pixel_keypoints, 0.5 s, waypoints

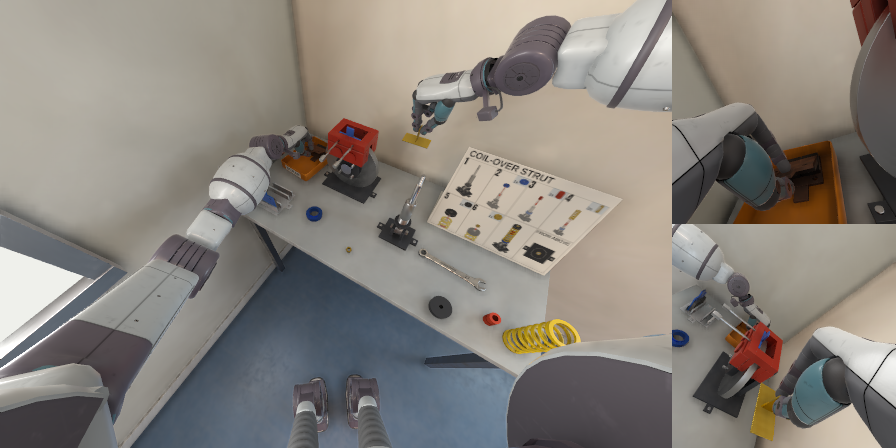R 231 -264 605, 4 29 96, -78 -59 21, 0, tips 22 48 153, 25 66 156, 9 55 83. L -116 -319 965, 31 20 93, -26 96 -12, 1, tips 19 -43 153, 25 -72 154, 9 -56 78. Base. Camera 717, 0 -54 -84

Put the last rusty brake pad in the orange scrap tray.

R601296499t502506499i501495499m500500500 L456378512468408508470397512t503510500i498491500m500501512 B500500500
